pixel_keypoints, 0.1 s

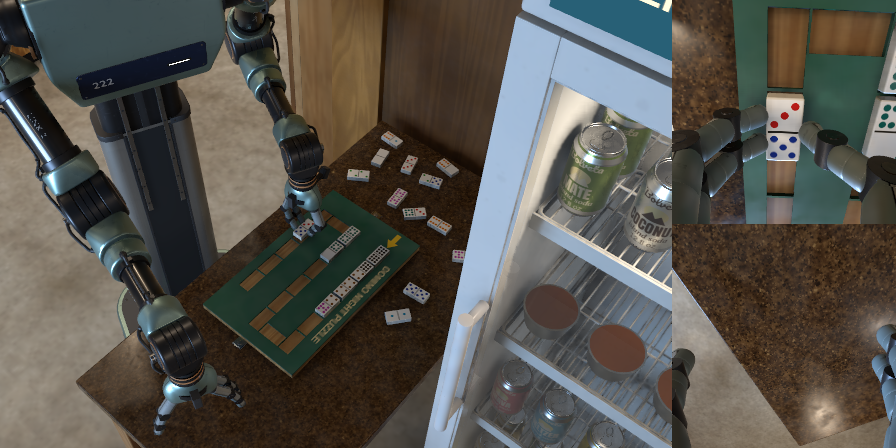R -243 333 1384, 0 63 78, 91 -33 26, 126, tips 0 -75 146, 12 74 147, -12 74 147. L -70 4 1737, 0 62 78, 75 52 -41, 21, tips 0 19 145, 12 -19 146, -12 -19 147. Base. Camera 1398, 0 -63 -78

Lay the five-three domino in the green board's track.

R353730500i500500500m500500500 L467452503472509505463500501t500499500i500501499m500501499 B500500500
